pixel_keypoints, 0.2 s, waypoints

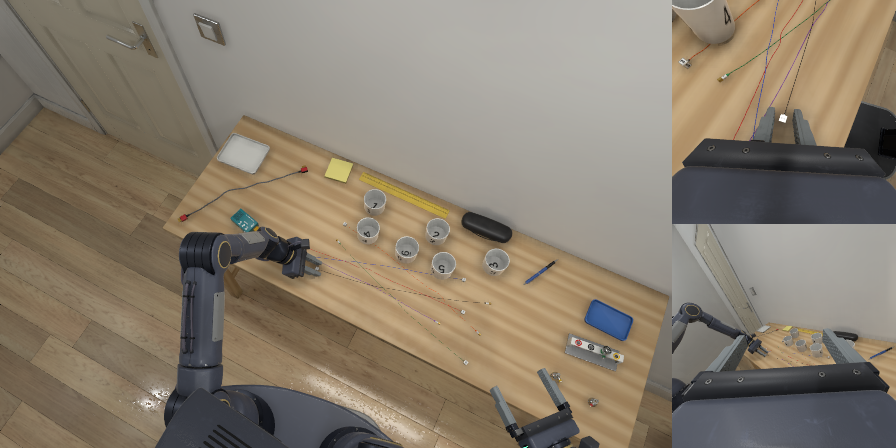R 372 323 1047, -35 -81 47, 92 -20 34, 110. L -59 134 1579, 64 37 67, -8 90 -42, 26. Camera 1502, -4 -42 -91

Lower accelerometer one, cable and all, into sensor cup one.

R714826500656752500707723500 L453545500479571502481558498
